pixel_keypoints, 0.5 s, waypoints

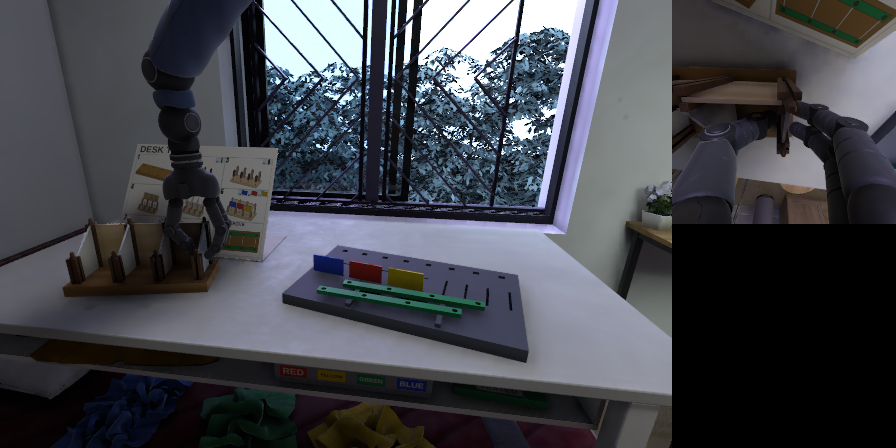R -292 53 770, 4 95 31, 100 -6 4, 16, tips 0 -20 177, 15 19 178, -15 18 178. Base. Camera 367, 1 -95 -31

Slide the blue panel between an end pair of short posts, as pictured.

R359412475360497478376495473t500500500i500499500m500500500 B500500500
